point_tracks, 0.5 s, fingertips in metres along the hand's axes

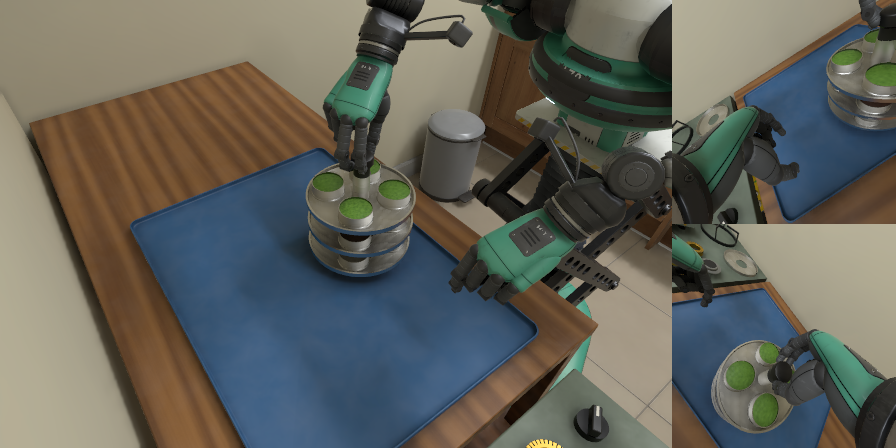R 41 -99 663, 1 72 69, -52 59 -61, 26, tips 14 25 124, 24 66 125, 6 68 124, -10 43 56, -22 41 51. L 193 72 606, -10 54 84, 89 -33 31, 31, tips 15 -15 124, 15 -79 125, 6 -43 74, -9 -40 66, -21 -39 60. Camera 1410, -1 -72 -69
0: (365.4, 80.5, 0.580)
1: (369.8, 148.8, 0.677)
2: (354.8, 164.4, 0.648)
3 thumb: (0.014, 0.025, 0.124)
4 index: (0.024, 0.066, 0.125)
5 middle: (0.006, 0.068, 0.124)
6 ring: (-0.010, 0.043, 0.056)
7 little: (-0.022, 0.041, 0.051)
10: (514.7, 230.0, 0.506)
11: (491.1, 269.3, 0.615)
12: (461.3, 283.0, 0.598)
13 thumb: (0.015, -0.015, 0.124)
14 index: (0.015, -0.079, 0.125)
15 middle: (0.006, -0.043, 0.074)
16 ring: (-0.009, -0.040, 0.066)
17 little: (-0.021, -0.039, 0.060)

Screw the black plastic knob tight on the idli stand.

0: (364.6, 82.0, 0.580)
1: (367.7, 152.9, 0.672)
2: (355.2, 162.7, 0.654)
3 thumb: (0.025, 0.060, 0.110)
4 index: (0.022, 0.051, 0.120)
5 middle: (0.006, 0.052, 0.118)
7 little: (-0.021, 0.042, 0.051)
10: (513.2, 231.0, 0.506)
11: (490.0, 270.0, 0.615)
12: (460.1, 283.9, 0.599)
